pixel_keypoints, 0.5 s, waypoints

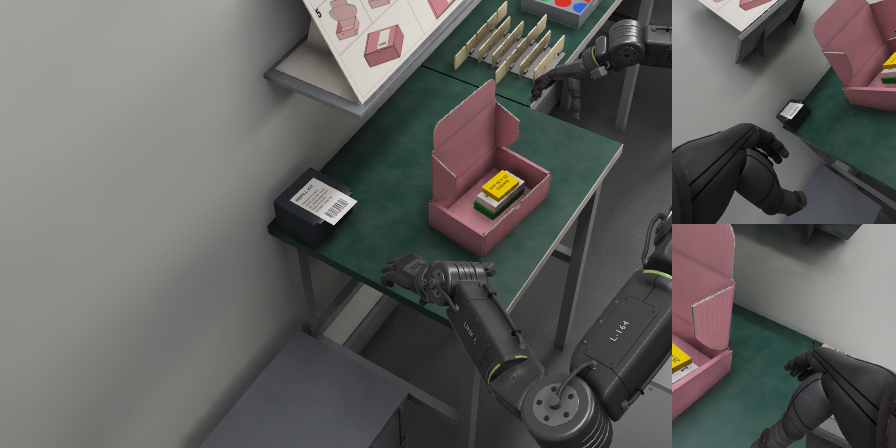R 454 -245 1899, -14 82 56, -77 -45 46, 81, tips 13 -11 103, 18 89 104, 3 90 105, -11 90 102, -23 87 86. L 130 110 1556, -3 53 84, 59 69 -42, 44, tips 13 -11 105, 17 -68 105, 4 -68 105, -11 -68 102, -23 -69 92. Base. Camera 2234, -8 -65 -76

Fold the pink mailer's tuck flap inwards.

R714262489721356489678330488t500500500i500500500m500499500r500500500l500501499 L582541500586615500563575500i500500500m500500500r500501500l500500500 B501477472
